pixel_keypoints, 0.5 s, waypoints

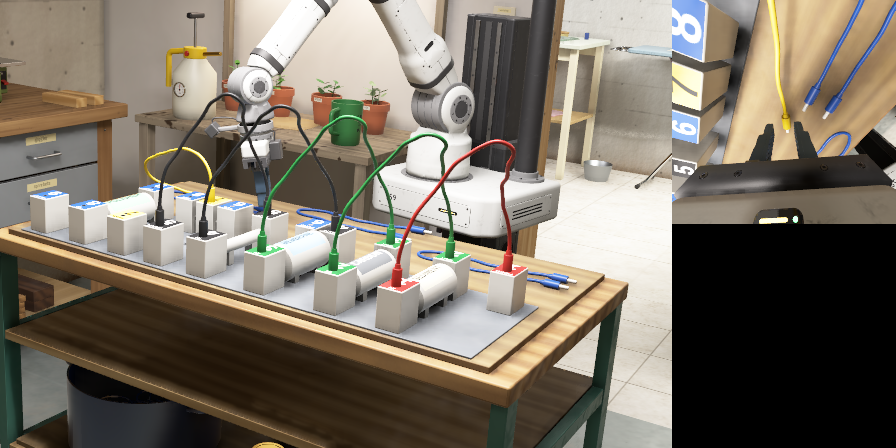R -141 -51 1938, 10 96 27, 8 -28 96, 28. Base. Camera 1424, 6 -96 -28

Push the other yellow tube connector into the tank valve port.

R422401508430493507434483507 B500500500
